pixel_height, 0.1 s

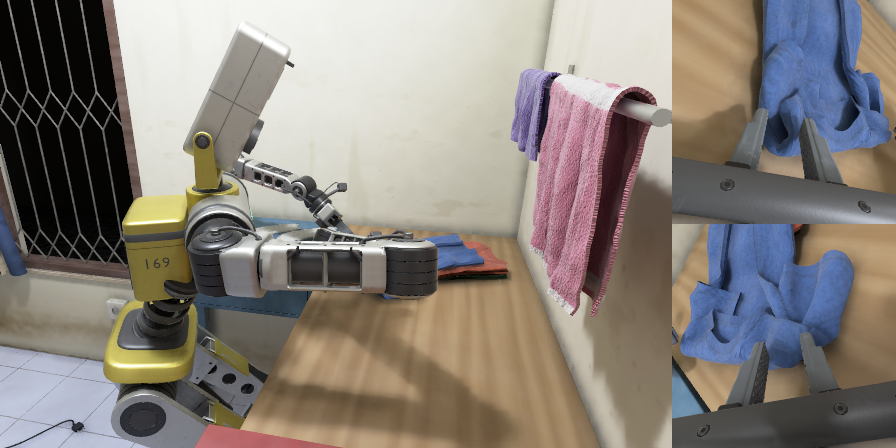R 87 508 990, 51 63 59, 48 37 -80, 32. L 55 507 1214, 70 63 -33, -10 -37 -93, 32. Base. Camera 563, 0 36 93, 100 -1 0

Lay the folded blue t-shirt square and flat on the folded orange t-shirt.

R370269071497503502500 L352232072502497503500 B500500500
